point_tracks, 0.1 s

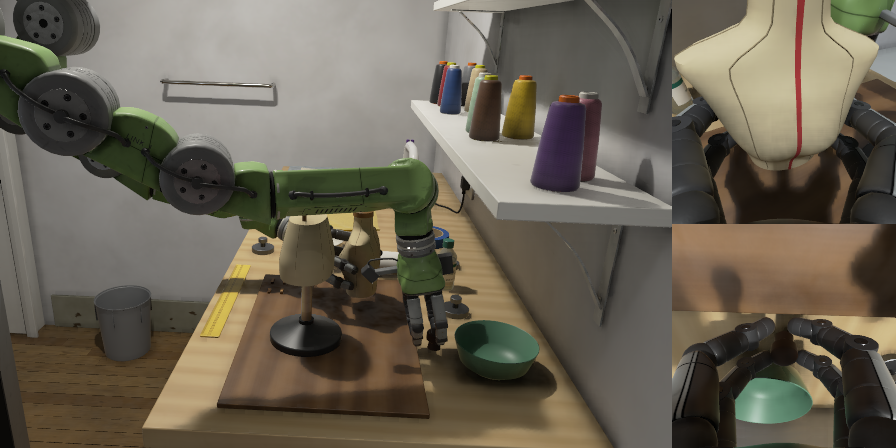R 150 180 902, 16 93 33, -3 -33 94, 10, tips 19 -15 143, 18 11 143, -18 18 146, -18 -19 146. L 48 82 1032, 83 44 -33, -48 27 -84, 86, tips 19 53 147, 18 -49 146, -18 -45 146, -18 46 147. Base. Camera 1410, 4 -94 -33
0: (417.8, 266.2, 0.863)
1: (427.3, 336.8, 0.888)
2: (423.9, 327.3, 0.916)
3: (0.019, -0.015, 0.143)
4: (0.018, 0.011, 0.143)
5: (-0.018, 0.018, 0.146)
6: (-0.018, -0.019, 0.146)
10: (308.6, 237.7, 1.073)
11: (347.6, 276.1, 0.988)
12: (372.2, 257.4, 1.077)
13: (0.019, 0.053, 0.147)
14: (0.018, -0.049, 0.146)
15: (-0.018, -0.045, 0.146)
16: (-0.018, 0.046, 0.147)
base: (0.000, 0.000, 0.000)

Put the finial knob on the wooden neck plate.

0: (417.8, 266.2, 0.863)
1: (426.9, 335.7, 0.891)
2: (424.3, 328.3, 0.913)
3: (0.019, -0.008, 0.140)
4: (0.018, 0.003, 0.138)
5: (-0.018, -0.004, 0.136)
6: (-0.018, 0.003, 0.136)
10: (308.6, 237.5, 1.072)
11: (349.5, 274.5, 0.994)
12: (370.6, 258.4, 1.070)
13: (0.019, 0.014, 0.142)
14: (0.017, 0.004, 0.131)
15: (-0.019, 0.008, 0.128)
16: (-0.019, -0.005, 0.129)
